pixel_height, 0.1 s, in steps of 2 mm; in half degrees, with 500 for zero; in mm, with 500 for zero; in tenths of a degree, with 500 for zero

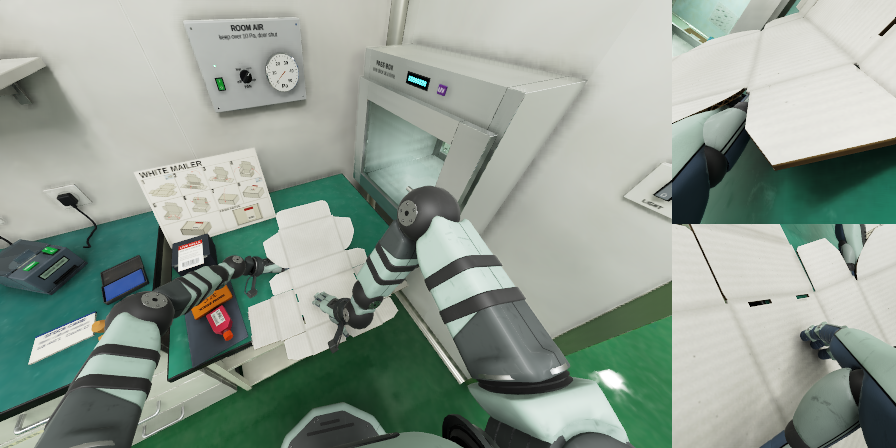R -18 700 276, 3 100 -2, -69 4 72, 81, tips 13 -32 89, 18 111 90, 3 114 88, -11 111 87. L -188 721 450, 22 96 15, -81 26 -53, 25, tips 47 -87 63, 23 -122 80, 3 -129 86, -14 -121 82. Base. Camera 1490, 0 71 70, 100 0 0

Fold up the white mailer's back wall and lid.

R330320390495499496500t501500499i500499501m502489509r500500500 L285272389499506502501t499500500i500500500m500500500r500500500 B500500500
